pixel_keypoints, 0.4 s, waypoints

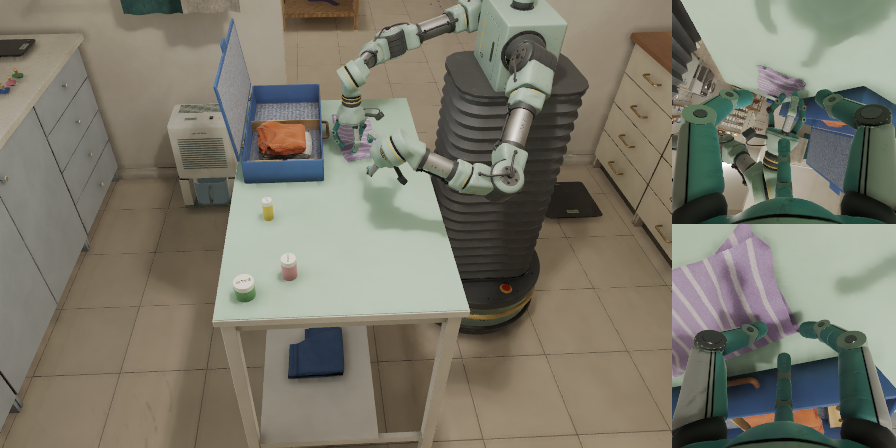R 49 -258 1749, 1 75 66, -68 49 -55, 42, tips 0 -30 146, 25 14 146, -25 14 146. L 125 -204 1586, -14 -5 99, -52 86 -3, 79, tips 0 48 147, 41 -24 147, -41 -24 147. Base. Camera 1855, -1 -75 -66

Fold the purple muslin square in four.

R512349511519390512505404509t500500501i502501501m498501501 L551390500532419500551372500t500500500i500500500m500500500 B500500500
